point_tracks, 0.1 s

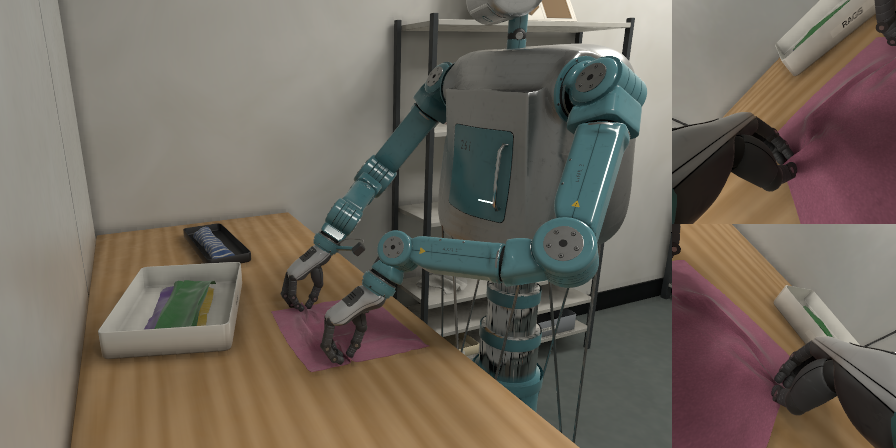R -71 187 1196, 2 96 29, -93 12 -34, 5, tips 16 40 121, 21 58 123, 4 62 123. L 19 246 988, 2 96 28, 93 -12 34, 6, tips 16 -39 122, 21 -58 123, 4 -63 124. Base. Camera 532, -2 -96 -29
0: (302.5, 255.1, 1.162)
1: (309.4, 303.1, 1.200)
2: (299.1, 304.9, 1.192)
3: (0.016, 0.040, 0.121)
4: (0.021, 0.058, 0.123)
5: (0.004, 0.062, 0.123)
10: (344.0, 294.3, 0.954)
11: (351.3, 350.9, 0.992)
12: (338.5, 353.7, 0.984)
13: (0.016, -0.039, 0.122)
14: (0.021, -0.058, 0.123)
15: (0.004, -0.063, 0.124)
base: (0.000, 0.000, 0.000)

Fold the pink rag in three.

0: (302.6, 255.4, 1.161)
1: (308.5, 303.5, 1.199)
2: (300.2, 305.0, 1.192)
3: (0.017, 0.049, 0.118)
4: (0.021, 0.052, 0.121)
5: (0.004, 0.058, 0.122)
10: (343.9, 294.6, 0.954)
11: (349.7, 351.4, 0.991)
12: (340.0, 353.6, 0.985)
13: (0.017, -0.045, 0.120)
14: (0.020, -0.053, 0.122)
15: (0.004, -0.059, 0.123)
